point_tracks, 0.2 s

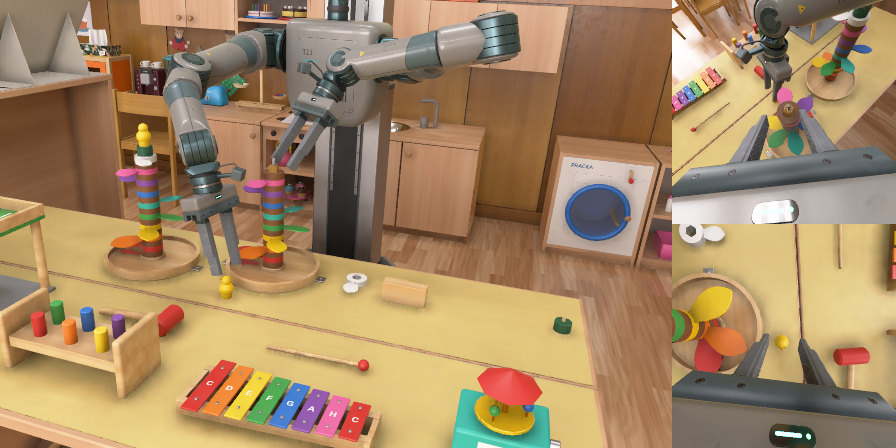R -241 88 1259, 18 95 24, -49 30 -82, 54. L -117 -146 1322, -53 84 -6, -59 -32 74, 59. Base. Camera 639, 4 -93 -37
0: (212.3, 210.8, 1.230)
1: (235.7, 257.4, 1.289)
2: (213.7, 269.5, 1.229)
10: (312.0, 115.9, 1.330)
11: (275.3, 155.4, 1.351)
12: (293.4, 163.5, 1.293)
base: (0.000, 0.000, 0.000)

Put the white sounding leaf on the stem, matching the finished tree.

0: (212.5, 210.6, 1.230)
1: (235.9, 257.2, 1.289)
2: (213.9, 269.3, 1.229)
10: (331.2, 130.9, 1.319)
11: (293.9, 170.7, 1.338)
12: (313.8, 179.5, 1.281)
base: (0.000, 0.000, -0.001)
